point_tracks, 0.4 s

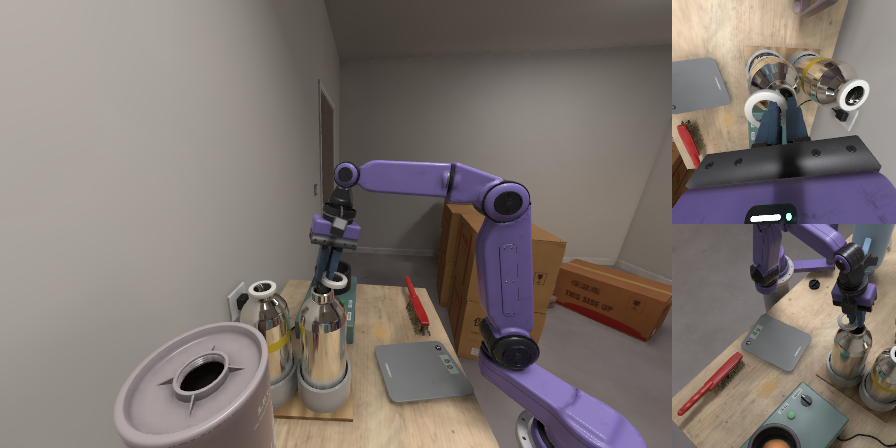R -25 109 488, -22 95 23, -96 -17 -24, 12. Camera 574, 0 -96 -28
0: (335.9, 220.7, 0.461)
1: (330.8, 273.8, 0.492)
2: (316.3, 272.1, 0.484)

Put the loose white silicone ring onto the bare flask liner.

0: (331.6, 227.5, 0.465)
1: (319.4, 279.3, 0.492)
2: (310.4, 277.5, 0.487)
